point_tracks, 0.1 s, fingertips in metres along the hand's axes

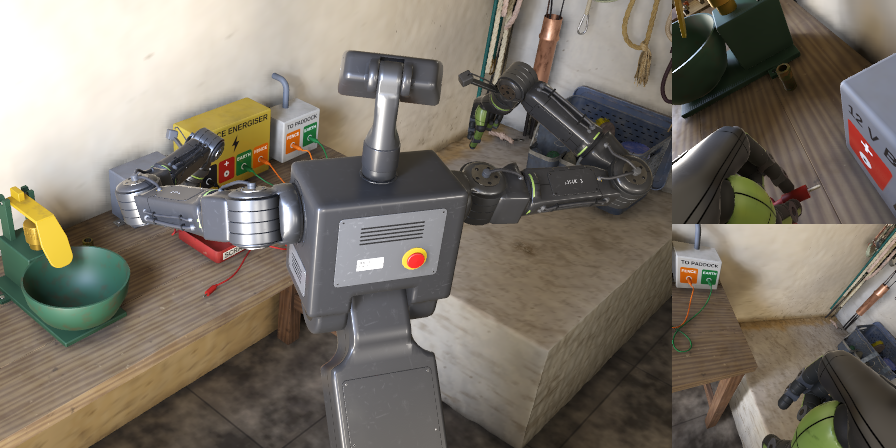R 310 -194 1913, -25 81 53, 0 -55 84, 15, tips 15 26 124, 15 69 125, 6 43 74, -10 40 66, -21 39 60. L -401 -8 2020, -13 65 75, 67 -50 55, 0, tips 16 -36 124, 16 -57 125, 7 -45 63, -10 -43 56, -22 -42 51. Base. Camera 1181, 8 -83 -55
0: (489.5, 90.5, 1.849)
1: (472.4, 141.2, 1.899)
2: (470.4, 134.1, 1.928)
3 thumb: (0.015, 0.026, 0.124)
4 index: (0.015, 0.069, 0.125)
5 middle: (0.006, 0.043, 0.074)
6 ring: (-0.010, 0.040, 0.066)
7 little: (-0.021, 0.039, 0.060)
10: (167.1, 185.2, 1.930)
11: (171.4, 217.4, 2.025)
12: (165.0, 221.6, 2.014)
13 thumb: (0.016, -0.036, 0.124)
14 index: (0.016, -0.057, 0.125)
15 middle: (0.007, -0.045, 0.063)
16 ring: (-0.010, -0.043, 0.056)
17 little: (-0.022, -0.042, 0.051)
base: (0.000, 0.000, 0.000)

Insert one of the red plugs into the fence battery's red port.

0: (489.3, 90.5, 1.849)
1: (472.3, 141.1, 1.899)
2: (470.3, 134.1, 1.928)
4 index: (0.015, 0.068, 0.125)
7 little: (-0.021, 0.039, 0.059)
10: (166.3, 184.2, 1.931)
11: (170.5, 216.5, 2.026)
12: (164.0, 220.7, 2.015)
13 thumb: (0.019, -0.057, 0.116)
14 index: (0.020, -0.037, 0.116)
16 ring: (-0.010, -0.044, 0.056)
17 little: (-0.021, -0.041, 0.051)
